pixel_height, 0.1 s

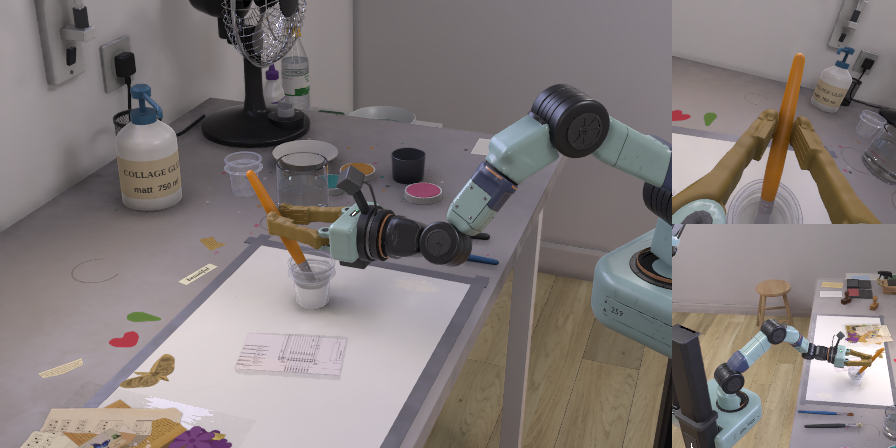R -75 557 1113, -89 7 45, 45 0 89, 13. Camera 671, -1 45 89, 100 1 0

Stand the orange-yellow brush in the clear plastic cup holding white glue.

R283219113500500500494
